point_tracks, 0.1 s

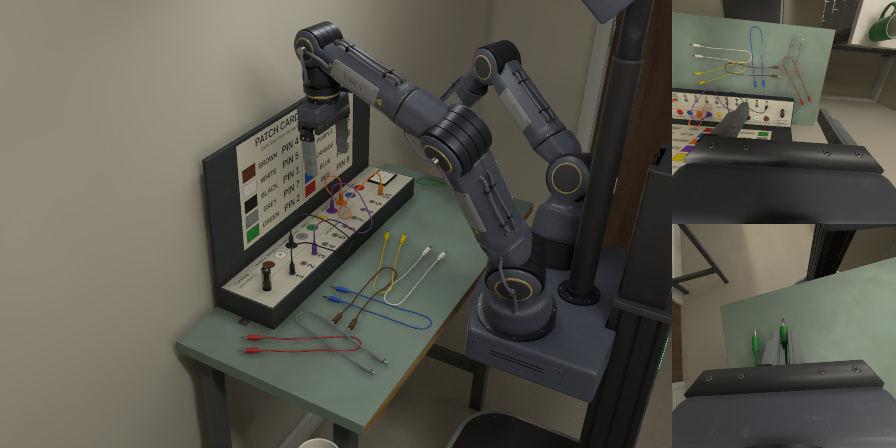R 397 -92 2114, 50 86 -1, -68 39 -62, 10. L -17 -127 1467, 6 86 51, -52 46 -72, 100. Base. Camera 1110, 0 -85 -53
0: (456.6, 152.4, 2.115)
1: (481.4, 187.9, 2.124)
2: (475.2, 191.9, 2.105)
10: (322.0, 98.0, 1.406)
11: (309.3, 169.7, 1.424)
12: (342.4, 144.7, 1.511)
base: (0.000, 0.000, 0.000)

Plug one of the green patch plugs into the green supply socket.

0: (452.1, 147.2, 2.054)
1: (473.2, 185.8, 2.071)
2: (469.0, 188.5, 2.059)
10: (322.1, 98.1, 1.406)
11: (309.4, 169.8, 1.424)
12: (342.5, 144.8, 1.510)
